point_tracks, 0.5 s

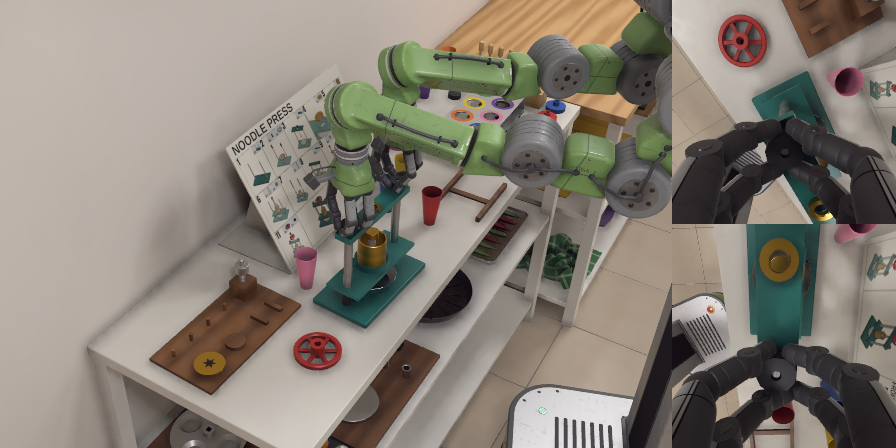R 118 -88 1733, -1 79 62, -85 -34 41, 4, tips 21 -13 148, 18 6 144, -18 11 147, -18 1 143. L 25 1 1619, -1 79 61, -45 -55 70, 3, tips 20 8 145, 18 -10 146, -18 -7 144, -18 11 145. Base. Camera 1216, 1 -79 -62
0: (398.2, 126.9, 1.659)
1: (400.0, 180.6, 1.728)
2: (389.5, 176.8, 1.738)
3: (0.021, -0.013, 0.148)
4: (0.018, 0.006, 0.144)
5: (-0.018, 0.011, 0.147)
6: (-0.018, 0.001, 0.143)
10: (349.9, 169.8, 1.545)
11: (345.8, 219.9, 1.627)
12: (351.5, 226.7, 1.611)
13: (0.020, 0.008, 0.145)
14: (0.018, -0.010, 0.146)
15: (-0.018, -0.007, 0.144)
16: (-0.018, 0.011, 0.145)
base: (0.000, 0.000, 0.000)

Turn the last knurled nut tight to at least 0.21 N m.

0: (398.6, 126.9, 1.657)
1: (398.6, 181.0, 1.725)
2: (391.8, 176.4, 1.737)
3: (0.019, 0.003, 0.141)
4: (0.018, -0.005, 0.139)
5: (-0.018, -0.008, 0.138)
6: (-0.018, 0.006, 0.139)
10: (350.3, 168.9, 1.544)
11: (348.2, 219.1, 1.626)
12: (349.9, 225.7, 1.610)
13: (0.018, 0.001, 0.142)
14: (0.018, 0.005, 0.139)
15: (-0.018, 0.003, 0.140)
16: (-0.018, -0.002, 0.140)
